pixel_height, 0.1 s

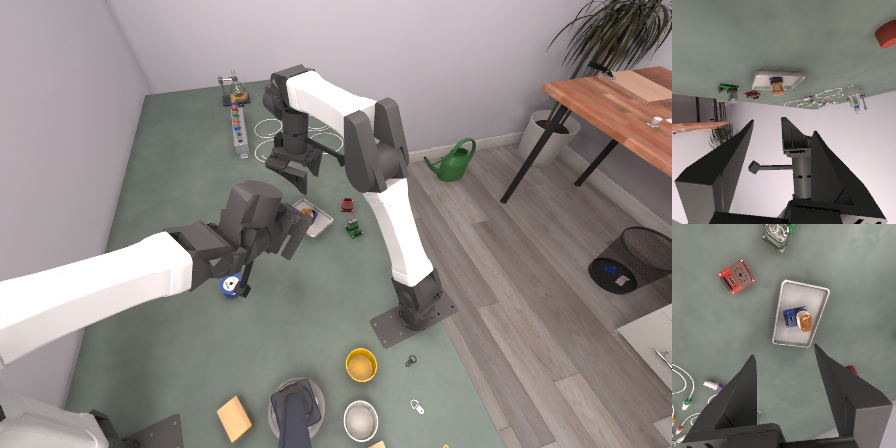R -67 524 565, -11 99 -2, -33 -6 -94, 75. L -128 498 384, 20 55 81, -85 -33 42, 75. Camera 640, 0 78 63, 100 0 0

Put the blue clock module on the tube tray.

done
